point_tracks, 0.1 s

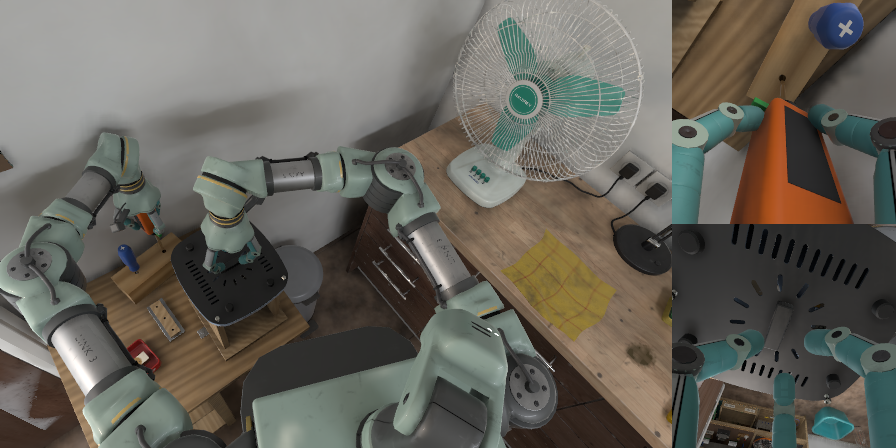R -219 67 807, -19 55 81, 44 79 -43, 36, tips 0 -26 147, 23 13 147, -22 13 146. L -454 -3 956, -13 54 83, -92 24 -31, 40, tips 0 29 146, 22 -12 146, -25 -16 146. Base. Camera 1066, 13 -54 -83
0: (226.4, 223.4, 0.710)
1: (224.4, 244.7, 0.820)
2: (233.1, 266.9, 0.795)
3: (0.000, -0.026, 0.147)
4: (0.023, 0.013, 0.147)
5: (-0.022, 0.013, 0.146)
10: (134.1, 191.5, 0.856)
11: (135.3, 224.6, 0.946)
12: (161.5, 218.6, 0.965)
13: (0.000, 0.029, 0.146)
14: (0.022, -0.012, 0.146)
15: (-0.025, -0.016, 0.146)
base: (0.000, 0.000, 0.000)

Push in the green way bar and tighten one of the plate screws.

0: (243.8, 211.0, 0.707)
1: (240.1, 235.8, 0.814)
2: (247.9, 254.3, 0.794)
3: (0.000, -0.021, 0.147)
4: (0.019, 0.011, 0.147)
5: (-0.019, 0.011, 0.146)
10: (133.6, 190.9, 0.853)
11: (138.1, 223.3, 0.946)
12: (157.9, 218.8, 0.960)
13: (0.000, 0.002, 0.133)
14: (-0.010, 0.005, 0.125)
15: (0.008, 0.006, 0.124)
